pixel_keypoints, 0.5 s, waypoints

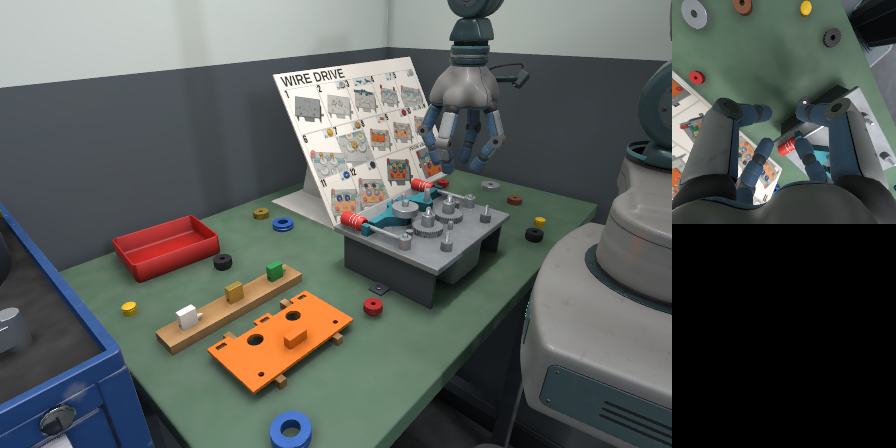R 215 -115 741, 1 89 45, -60 36 -71, 50, tips 0 -35 157, 35 0 157, 0 35 157, -35 0 157. Base. Camera 364, -1 -89 -45

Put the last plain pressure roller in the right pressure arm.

R662318699663399669642406707t500501500i499500500m500500500r500500500 B500500500
